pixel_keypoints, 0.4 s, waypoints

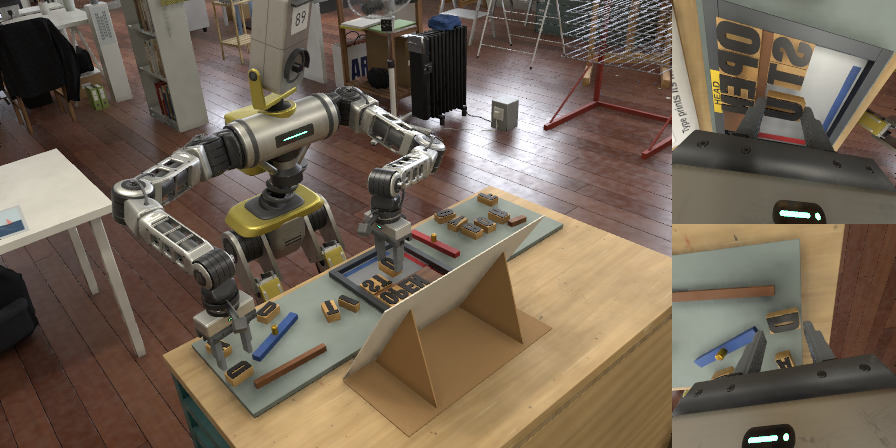R -202 260 1233, 10 86 51, -71 42 -57, 53. L 128 88 1460, 10 85 51, -60 -35 71, 50. Base. Camera 904, -10 -86 -51

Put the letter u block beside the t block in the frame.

R387622500415677502382710498 L551500508545556505563573509 B500500500
